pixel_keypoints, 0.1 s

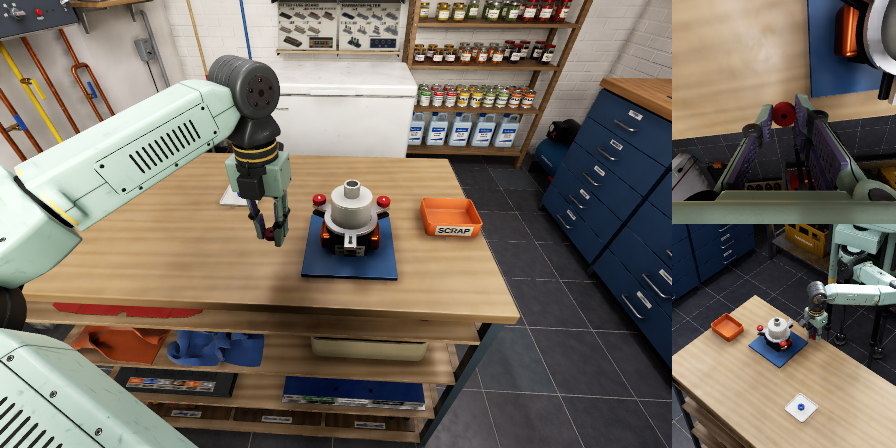R -118 11 551, 0 76 65, 98 12 -15, 25. Base. Camera 475, 0 -76 -65

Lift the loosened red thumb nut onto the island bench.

R412450550417522552430533536 B500500500
